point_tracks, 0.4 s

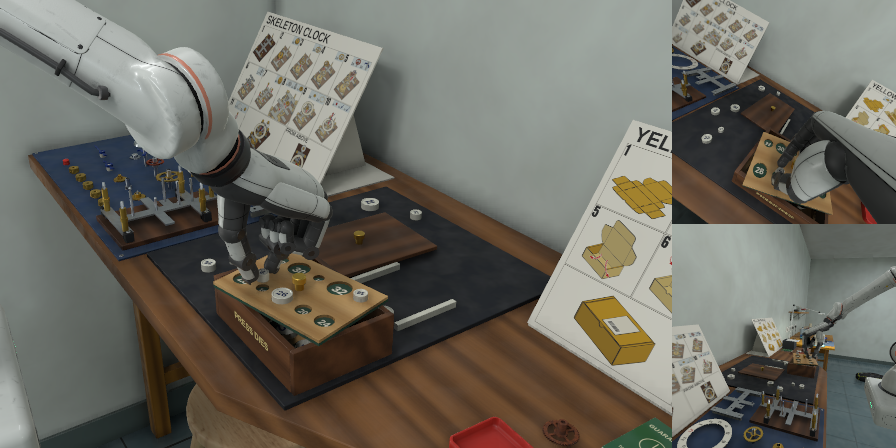R -92 50 880, -12 81 57, 77 -28 57, 1, tips 21 50 177, 22 83 178, 9 63 96, -14 59 85, -30 57 77. Base. Camera 555, 1 -89 -45
0: (267.9, 181.6, 0.812)
1: (254.0, 266.0, 0.874)
2: (268.3, 260.6, 0.886)
3: (0.021, 0.050, 0.177)
4: (0.022, 0.083, 0.178)
5: (0.009, 0.063, 0.096)
6: (-0.014, 0.059, 0.085)
7: (-0.030, 0.057, 0.077)
base: (0.000, 0.000, 0.000)

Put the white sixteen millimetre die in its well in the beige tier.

0: (267.3, 189.0, 0.816)
1: (253.9, 272.2, 0.879)
2: (267.2, 267.1, 0.890)
3: (0.023, 0.055, 0.176)
4: (0.023, 0.079, 0.177)
5: (0.009, 0.062, 0.096)
6: (-0.015, 0.059, 0.086)
